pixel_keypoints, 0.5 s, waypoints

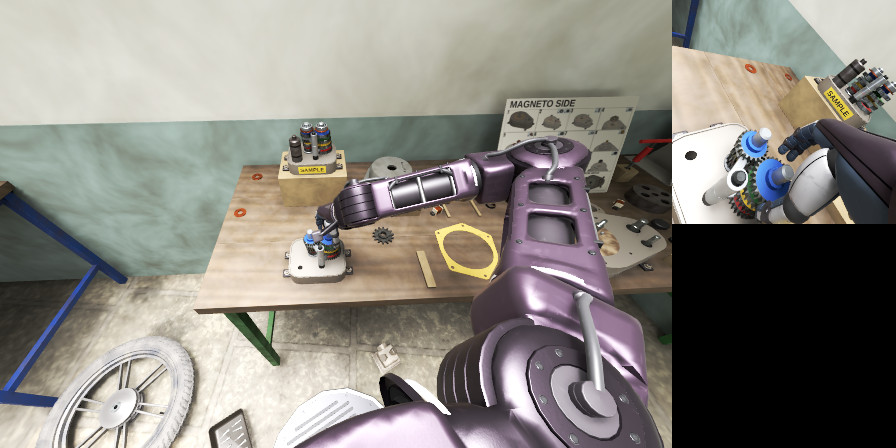R -18 25 581, -1 66 75, -46 -67 58, 56, tips 12 5 105, 20 73 106, 5 73 106, -8 34 52, -18 33 47. Base. Head -29 49. Camera 561, 0 -66 -75

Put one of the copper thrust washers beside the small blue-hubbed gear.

R491431424500514430484478443t500500500i500500500m500501500r500500503l501500502
